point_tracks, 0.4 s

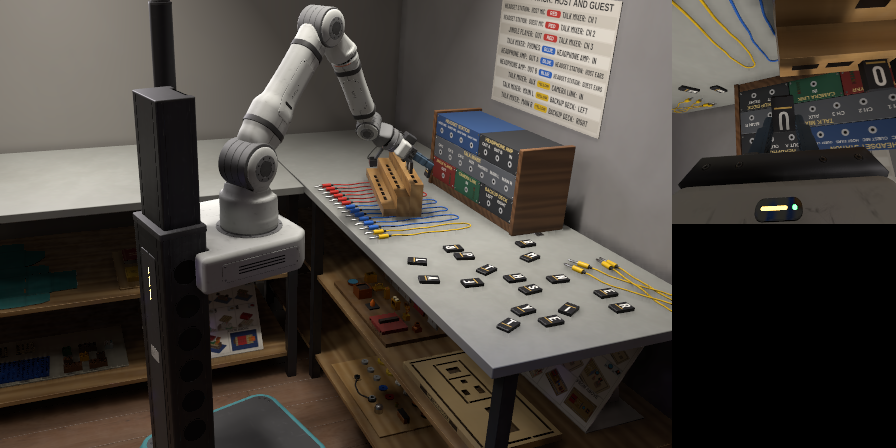R 276 -184 2126, 81 46 36, -16 -40 90, 31. Base. Camera 796, 3 -93 -38
0: (395.3, 142.3, 2.084)
1: (428.7, 165.0, 2.103)
2: (424.0, 159.5, 2.149)
base: (0.000, 0.000, 0.000)

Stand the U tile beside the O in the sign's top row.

0: (377.0, 139.3, 2.160)
1: (412.5, 155.9, 2.170)
2: (409.9, 152.0, 2.208)
